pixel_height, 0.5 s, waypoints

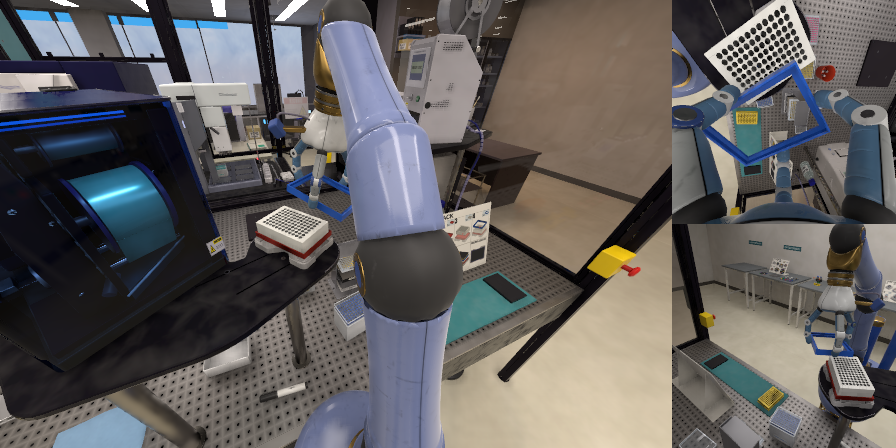R -39 199 436, -20 97 12, 8 -11 99, 94, tips 0 -61 146, 41 21 146, -50 28 146. Base. Camera 765, 0 56 83, 100 0 0

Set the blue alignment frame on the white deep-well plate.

R298191557497500497484t500521499i492489498m515481498 B500500500
